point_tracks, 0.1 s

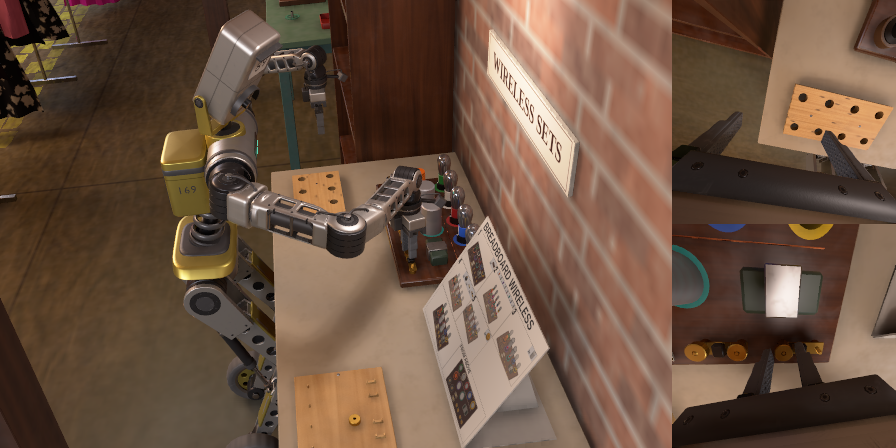R 192 68 1878, 8 86 51, 34 45 -82, 30. L -50 -319 2229, 7 81 58, 9 57 -82, 110. Base. Camera 1216, -7 -81 -58
0: (407.1, 209.1, 1.817)
1: (404.3, 244.2, 1.899)
2: (412.5, 253.5, 1.858)
10: (315.3, 84.8, 2.160)
11: (320.3, 130.1, 2.176)
12: (317.4, 111.1, 2.282)
base: (0.000, 0.000, 0.000)

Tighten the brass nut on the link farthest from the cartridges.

0: (406.8, 209.1, 1.818)
1: (404.8, 245.0, 1.896)
2: (411.9, 252.8, 1.861)
